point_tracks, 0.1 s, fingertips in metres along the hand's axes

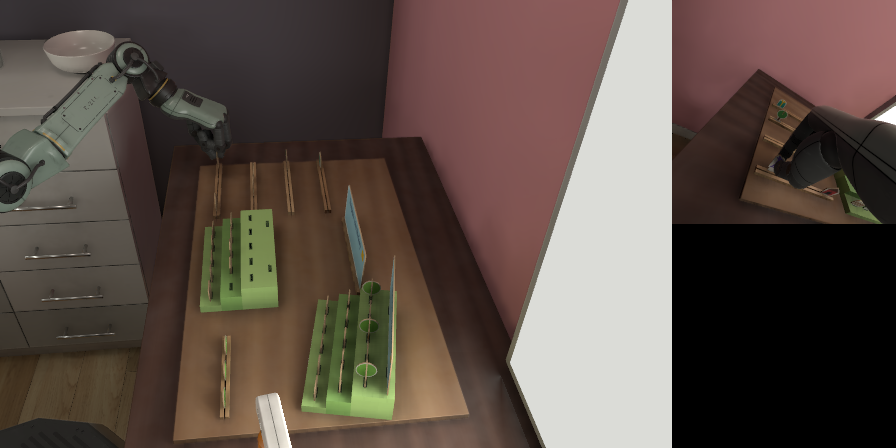R -265 -160 1348, 10 76 64, 99 -3 -13, 0, tips 20 48 148, 23 63 150, 8 52 84, -13 48 75. Base. Camera 797, 3 -78 -63
0: (202.4, 103.0, 1.272)
1: (211.3, 151.3, 1.350)
2: (219.9, 150.9, 1.347)
3 thumb: (0.020, 0.048, 0.148)
4 index: (0.023, 0.063, 0.150)
5 middle: (0.008, 0.052, 0.084)
6 ring: (-0.013, 0.048, 0.075)
base: (0.000, 0.000, 0.000)

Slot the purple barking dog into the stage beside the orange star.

0: (201.1, 87.7, 1.242)
1: (210.0, 138.0, 1.319)
2: (219.1, 137.6, 1.316)
3 thumb: (0.021, 0.057, 0.144)
4 index: (0.024, 0.053, 0.146)
5 middle: (0.008, 0.052, 0.080)
6 ring: (-0.013, 0.049, 0.072)
